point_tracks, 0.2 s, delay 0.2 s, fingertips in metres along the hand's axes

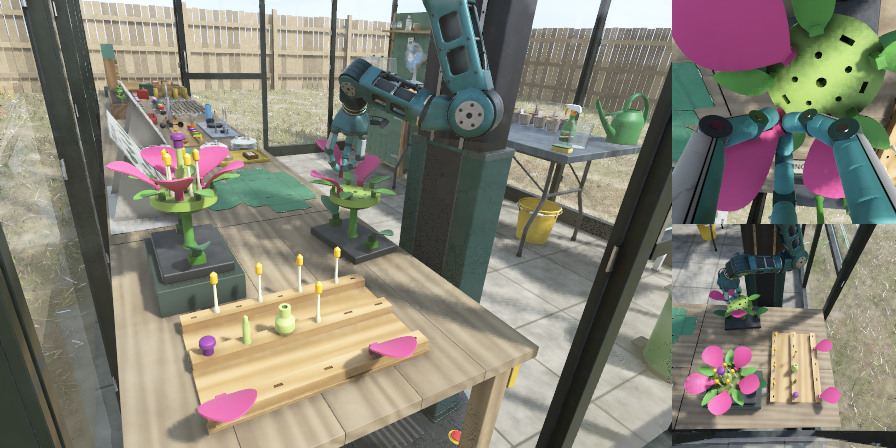R 19 -150 1064, -17 86 48, -15 46 -87, 8, tips 0 -15 152, 6 4 149, -13 8 152. Base. Camera 509, 4 -91 -41
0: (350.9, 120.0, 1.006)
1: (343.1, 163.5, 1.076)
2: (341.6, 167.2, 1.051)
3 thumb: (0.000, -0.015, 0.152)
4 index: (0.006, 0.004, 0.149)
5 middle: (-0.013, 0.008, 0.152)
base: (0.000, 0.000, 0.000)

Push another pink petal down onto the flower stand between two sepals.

0: (349.3, 128.9, 1.017)
1: (342.0, 172.5, 1.081)
2: (340.9, 175.0, 1.064)
3 thumb: (0.000, -0.007, 0.149)
4 index: (0.004, 0.002, 0.147)
5 middle: (-0.006, 0.000, 0.147)
